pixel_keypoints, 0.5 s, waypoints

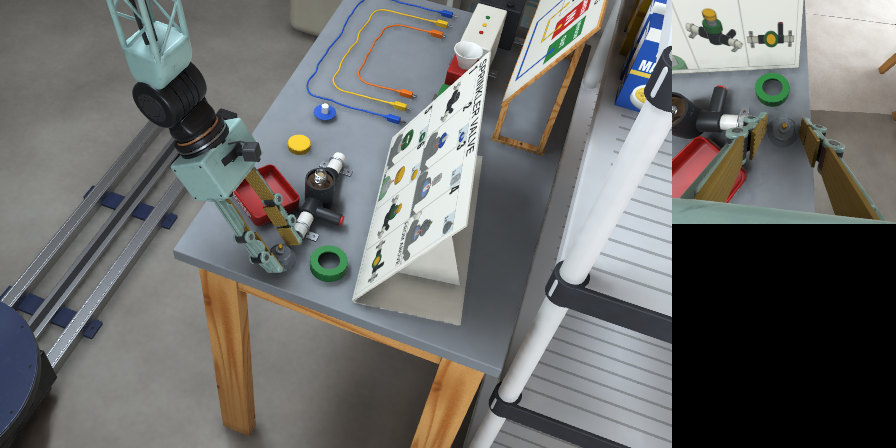R -102 41 1301, 46 73 51, -44 68 -58, 58. Camera 1083, 6 -63 -78

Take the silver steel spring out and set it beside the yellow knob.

R395409481440469480424504486
